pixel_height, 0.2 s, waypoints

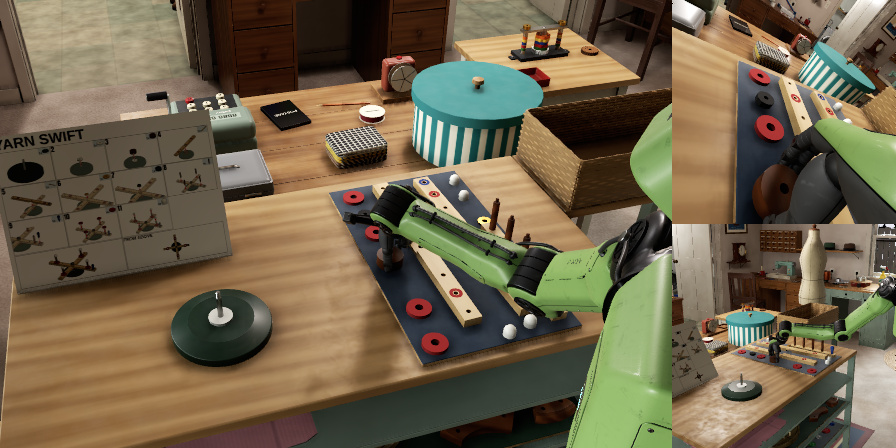R 117 921 1109, 0 100 0, 24 0 97, 46, tips 15 16 124, 24 78 126, 6 77 125, -10 40 60. Base. Camera 947, 0 60 80, 100 -1 0

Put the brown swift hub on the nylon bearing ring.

R390256026500500500485t502521496i499488499m500489498r500501497 B500500500
